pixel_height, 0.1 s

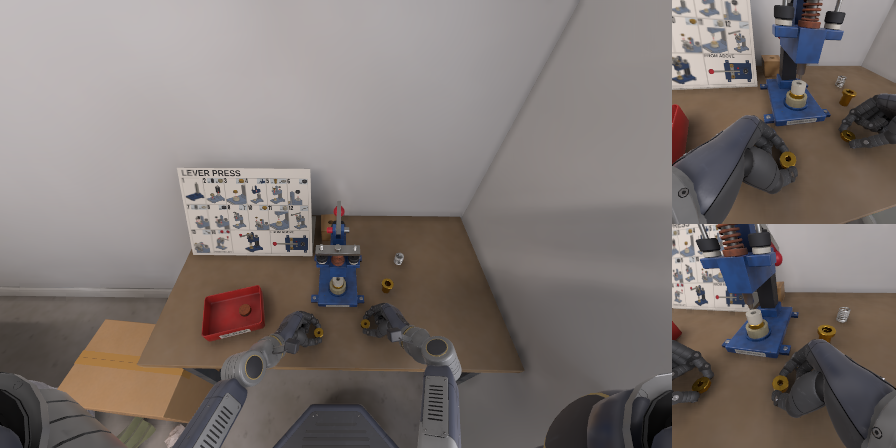R 88 736 268, -64 77 6, 10 0 100, 11, tips 15 29 124, 15 65 126, 7 45 63, -10 43 56, -22 42 51. L -52 737 244, 64 77 4, 7 0 -100, 12, tips 16 -28 124, 15 -65 125, 6 -45 63, -10 -43 56, -22 -42 51. Base. Head 0 49. Camera 752, 0 75 66, 100 0 0

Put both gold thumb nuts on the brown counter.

R366323015500500500502t500498500i500502500m500500500r500500500l501499501 L316331014500500500502t500502500i500497500m500500500r499500500l500500500 B500500500
